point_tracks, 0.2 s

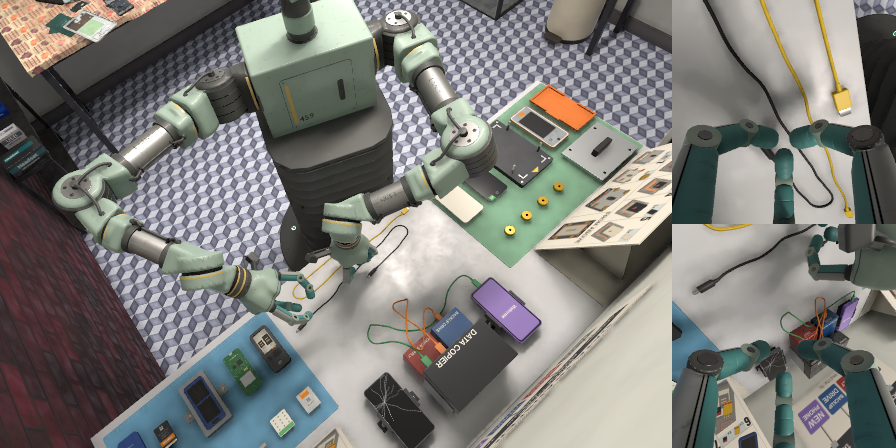R -68 171 960, 73 37 57, 67 -29 -68, 32, tips 0 -24 146, 21 12 146, -21 12 147. L 43 102 1129, 12 47 87, -73 -55 40, 13, tips 0 14 133, 13 -7 132, -13 -7 133. Base. Camera 1873, -12 -47 -87
0: (254.9, 287.9, 0.892)
1: (295.0, 306.5, 0.978)
2: (310.5, 302.3, 0.942)
3: (0.000, -0.024, 0.146)
4: (0.021, 0.012, 0.146)
5: (-0.021, 0.012, 0.147)
10: (347.5, 243.3, 1.025)
11: (347.4, 260.6, 1.136)
12: (357.5, 268.4, 1.123)
13: (0.000, 0.014, 0.133)
14: (0.013, -0.007, 0.132)
15: (-0.013, -0.007, 0.133)
base: (0.000, 0.000, 0.000)

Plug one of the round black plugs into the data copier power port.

0: (255.0, 288.1, 0.892)
1: (295.1, 306.6, 0.978)
2: (310.5, 302.5, 0.943)
5: (-0.020, 0.012, 0.146)
10: (349.9, 248.6, 1.044)
11: (349.5, 265.1, 1.155)
12: (359.4, 272.9, 1.142)
14: (0.013, -0.007, 0.133)
